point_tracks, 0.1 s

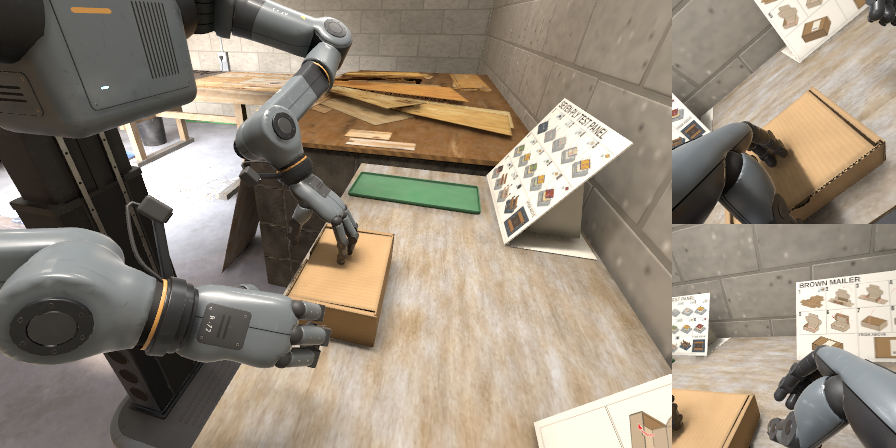R -46 110 389, 29 27 92, 93 15 -34, 20, tips 17 29 123, 25 65 125, 6 65 124, -14 66 121. L -34 44 605, -13 82 56, -95 -26 16, 81, tips 16 2 124, 28 -95 125, 6 -94 124, -17 -96 121. Base. Camera 454, 0 -85 -53
0: (241.1, 312.8, 0.279)
1: (282.3, 310.0, 0.396)
2: (311.5, 318.2, 0.382)
3: (0.017, 0.029, 0.123)
4: (0.025, 0.065, 0.125)
5: (0.006, 0.065, 0.124)
6: (-0.014, 0.066, 0.121)
10: (324.0, 190.4, 0.538)
11: (292.2, 239.2, 0.613)
12: (342.7, 253.5, 0.597)
13: (0.016, 0.002, 0.124)
14: (0.028, -0.095, 0.125)
15: (0.006, -0.094, 0.124)
16: (-0.017, -0.096, 0.121)
base: (0.000, 0.000, 0.000)

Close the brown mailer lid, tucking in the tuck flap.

0: (219.5, 342.8, 0.257)
1: (284.6, 334.0, 0.369)
2: (314.5, 340.4, 0.351)
4: (0.025, 0.064, 0.125)
5: (0.006, 0.066, 0.124)
6: (-0.014, 0.065, 0.121)
10: (325.7, 194.0, 0.542)
11: (291.6, 241.0, 0.617)
12: (343.5, 256.8, 0.602)
13: (0.016, 0.003, 0.124)
15: (0.006, -0.101, 0.125)
